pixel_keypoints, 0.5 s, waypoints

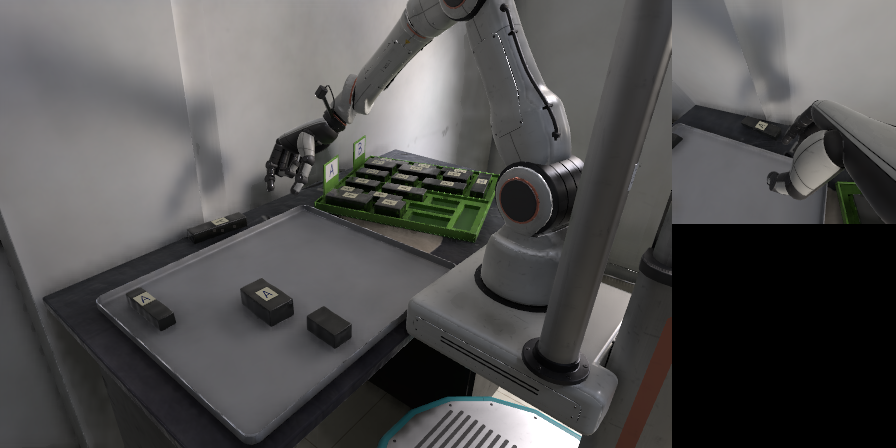R -131 -96 1168, -28 95 -13, -78 -15 61, 39, tips 21 25 176, 21 108 178, 9 62 105, -14 57 94, -31 55 84. Camera 573, 0 -89 -46

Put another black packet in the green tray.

R421415480404486504390468507t500500500i500500500m500500500r500500500l501500500
